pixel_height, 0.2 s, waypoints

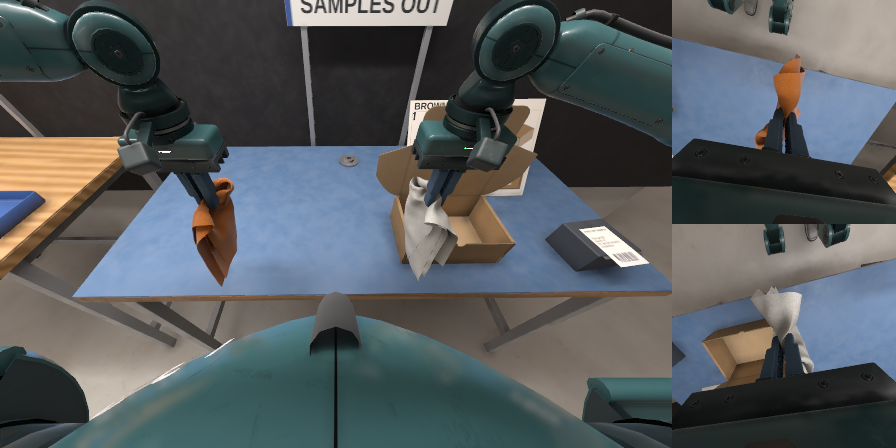R 166 254 282, -2 100 1, -100 -2 0, 5. L -217 258 281, 0 100 1, -100 0 0, 6. Base. Head 0 49. Camera 527, 0 75 66, 100 0 0

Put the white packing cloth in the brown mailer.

R434197273500500500501 L207199269500500500501 B492482500 E500500
